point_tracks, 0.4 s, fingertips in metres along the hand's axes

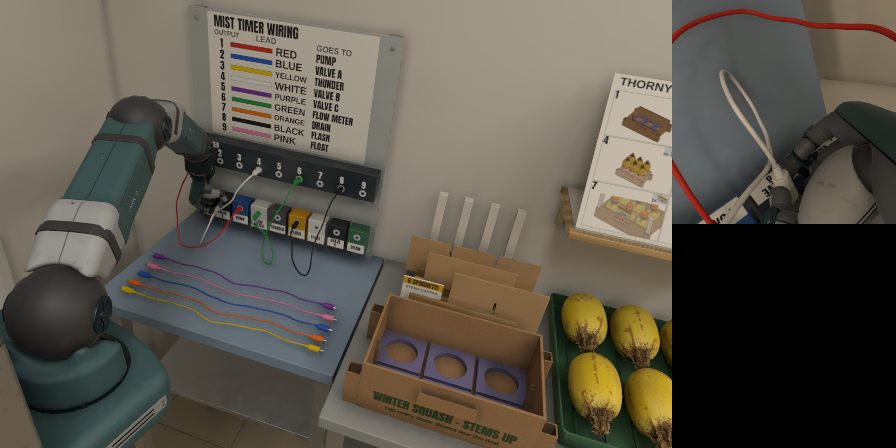R -316 -42 1363, 55 46 70, -84 31 45, 1, tips 17 36 106, 19 57 108, 7 46 63. Camera 779, 9 -85 -52
0: (187.9, 185.5, 1.280)
1: (223.5, 206.7, 1.359)
2: (217.9, 209.2, 1.368)
3 thumb: (0.017, 0.036, 0.106)
4 index: (0.019, 0.057, 0.108)
5 middle: (0.007, 0.046, 0.063)

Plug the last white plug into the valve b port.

0: (190.3, 181.9, 1.286)
1: (225.4, 203.2, 1.366)
2: (220.1, 205.5, 1.375)
3 thumb: (0.021, 0.054, 0.095)
4 index: (0.023, 0.040, 0.097)
